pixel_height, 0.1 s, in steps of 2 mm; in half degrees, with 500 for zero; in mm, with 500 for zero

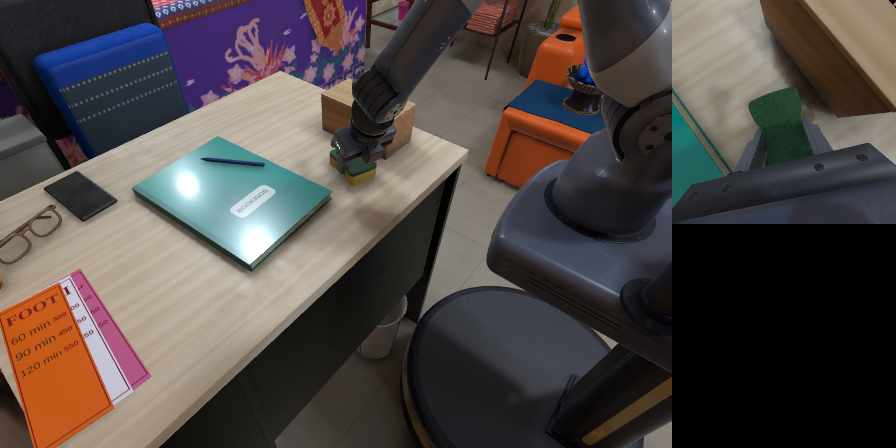R 32 500 663, -15 90 41, 88 -7 48, 50. Camera 1273, -1 72 69, 100 1 0

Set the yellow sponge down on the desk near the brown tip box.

R367166386500500499498
